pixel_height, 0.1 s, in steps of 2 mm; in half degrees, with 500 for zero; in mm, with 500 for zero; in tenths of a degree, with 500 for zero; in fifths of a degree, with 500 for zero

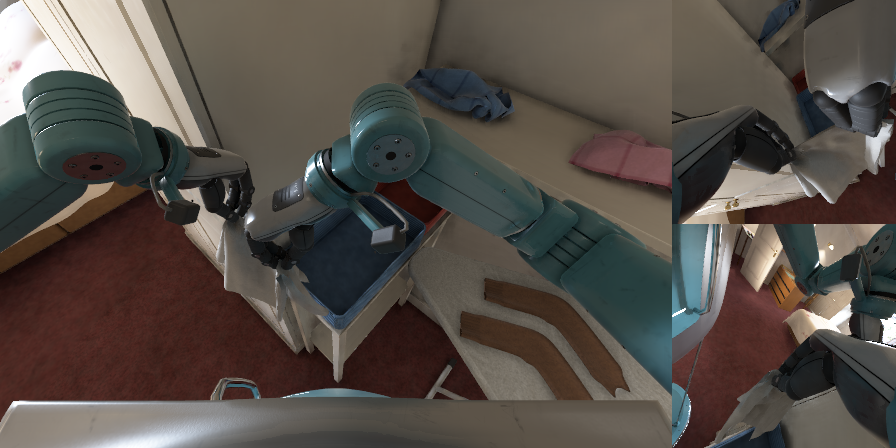R -71 359 194, -7 99 -7, -100 -7 -2, 0, tips 17 43 122, 16 57 125, 5 42 123. L -156 359 276, -7 100 -7, -46 -9 -88, 0, tips 18 -45 122, 21 -58 124, 4 -47 125. Base. Head 0 54. Camera 1527, 0 81 58, 100 0 0

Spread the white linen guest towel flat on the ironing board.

R283261584500500500500t501523488i503481493m500495496 L232213584500500500500t501476488i499514494m501508495
